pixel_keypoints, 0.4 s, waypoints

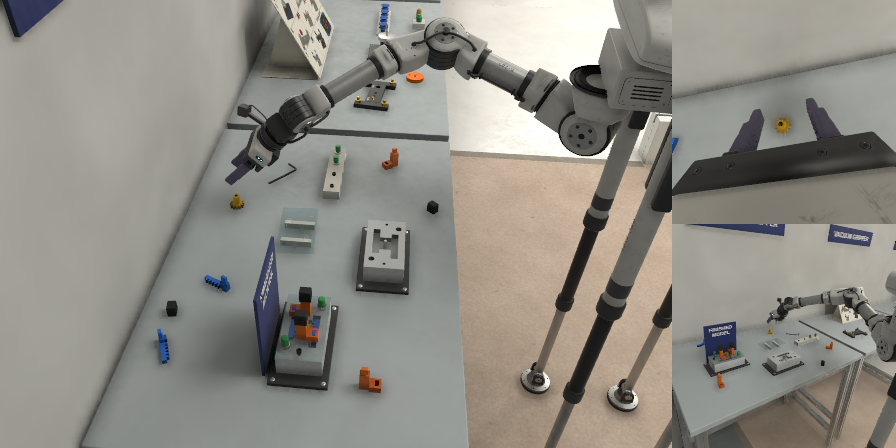R -239 -126 1480, -70 51 51, 8 -65 75, 60. Base. Camera 952, 0 -76 -64

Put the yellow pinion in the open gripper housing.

R433403518399459519401439505 B500500500
